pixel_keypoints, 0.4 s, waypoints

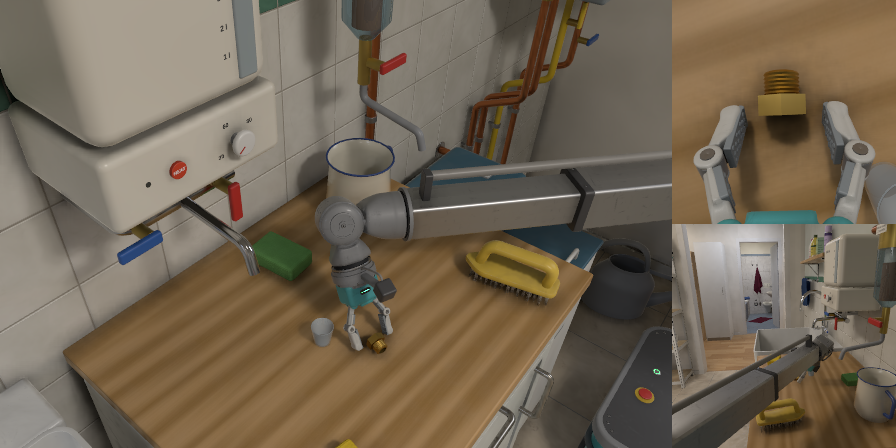R 57 178 942, 27 94 23, -84 34 -43, 46. Camera 1613, 1 -77 -64

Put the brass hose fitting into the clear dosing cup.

R515562500544657494525674506
